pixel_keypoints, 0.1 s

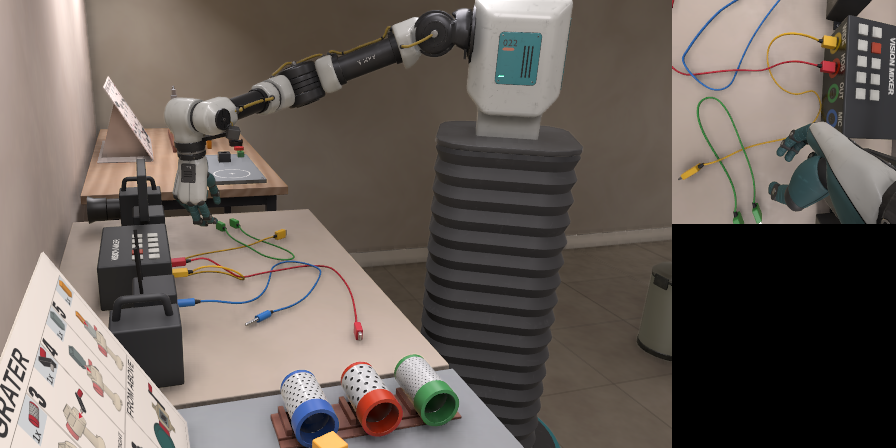R -275 -33 1358, 19 51 84, -19 86 -48, 36, tips 15 21 125, 24 72 126, 6 73 125, -10 40 66, -22 39 59. Base. Camera 503, 4 -95 -32

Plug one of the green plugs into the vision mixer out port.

R365434507379456512377493511t500500500i500500500m500500500r500500500 B500500500
